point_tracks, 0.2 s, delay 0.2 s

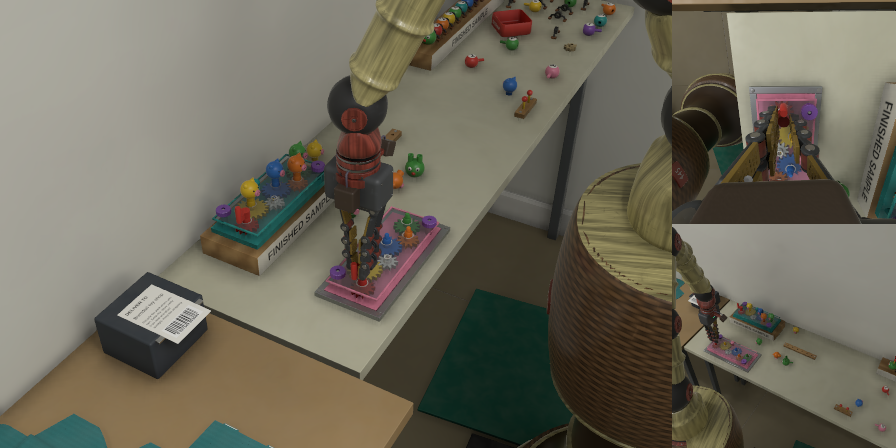R 38 56 1308, 3 79 62, -87 -28 40, 14. Base. Camera 931, -2 -78 -62
0: (358.0, 197.0, 1.234)
1: (368.8, 262.1, 1.301)
2: (349.3, 255.6, 1.315)
base: (0.000, 0.000, 0.000)

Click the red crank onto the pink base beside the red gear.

0: (359.0, 198.4, 1.236)
1: (367.6, 262.8, 1.305)
2: (351.4, 257.2, 1.316)
